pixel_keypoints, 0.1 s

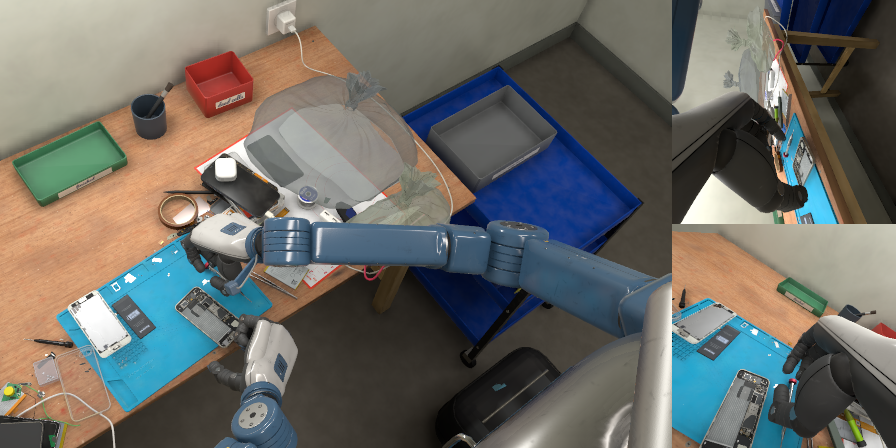R -254 106 1384, -28 59 76, -72 -65 25, 9, tips 24 45 154, 25 88 156, 9 62 106, -14 57 94, -30 55 85. L -187 231 1308, -67 -10 74, -61 64 -47, 57, tips 22 -13 177, 22 -120 178, 9 -62 106, -14 -57 94, -30 -55 85. Camera 1323, 13 -51 -85

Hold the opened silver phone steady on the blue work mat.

R381526511378587509367570510t500500500i500500500m500500500r500501500l500501500 L434686514384684515409645512t500498500i500501500m500501500r500501500l500499500
